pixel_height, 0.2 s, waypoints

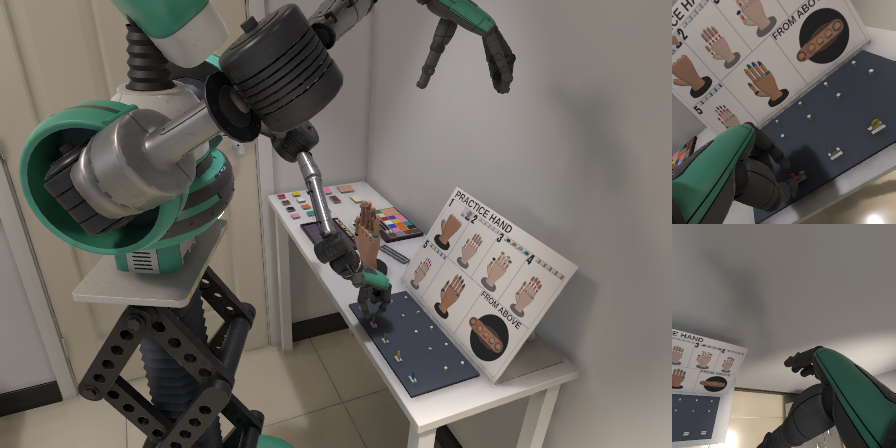R 196 162 777, 0 100 0, 100 0 -5, 96, tips 15 -12 123, 21 106 124, 4 106 125, -13 107 122, -28 104 102. L 99 746 951, -1 100 0, -93 -1 -37, 5, tips 15 -32 124, 15 -62 125, 6 -43 74, -10 -40 66, -22 -40 59. Base. Camera 792, 1 47 88, 100 -1 0

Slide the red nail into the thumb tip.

R460081630 L373314038500500500501t500500500i500500500m500500500r500500500l500500500 B500500500
